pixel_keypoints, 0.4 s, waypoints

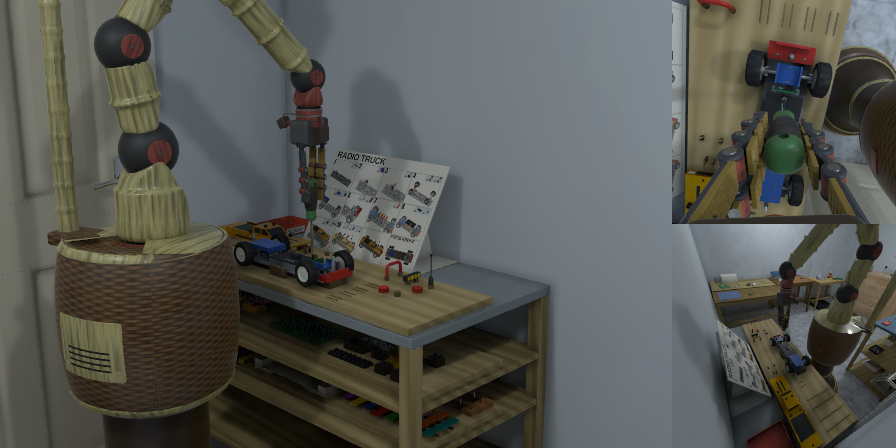R -60 -75 2190, 2 97 24, -57 21 -80, 31. Camera 697, -1 -97 -25

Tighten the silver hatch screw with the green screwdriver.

R473378500472451495476453505
